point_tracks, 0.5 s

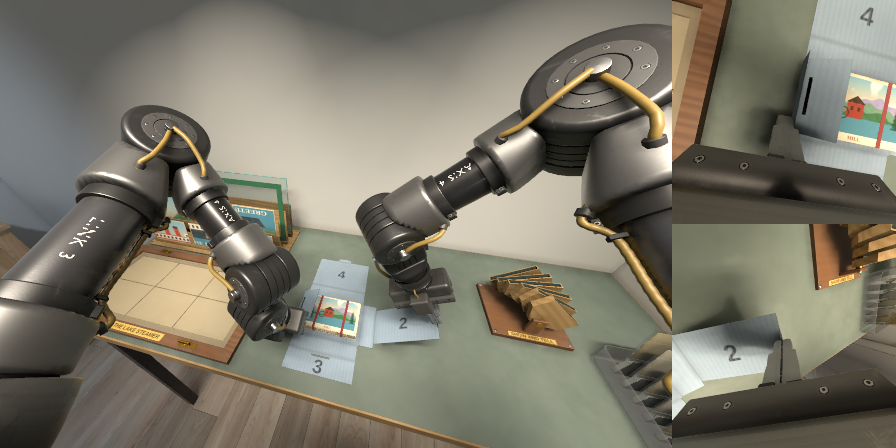R 213 199 480, 50 75 43, 84 -30 -46, 0. L -111 242 556, 9 48 87, 97 13 -18, 0. Base. Camera 548, 0 -79 -61
0: (414.7, 279.9, 0.428)
1: (429.4, 316.4, 0.484)
2: (439.3, 315.4, 0.475)
10: (274.5, 314.5, 0.452)
11: (294.2, 321.2, 0.555)
12: (286.6, 319.5, 0.558)
base: (0.000, 0.000, 0.000)

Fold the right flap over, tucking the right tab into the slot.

0: (399.8, 275.2, 0.429)
1: (423.6, 311.0, 0.479)
2: (432.9, 309.2, 0.468)
10: (274.8, 314.9, 0.455)
11: (294.2, 321.7, 0.558)
12: (286.7, 319.9, 0.561)
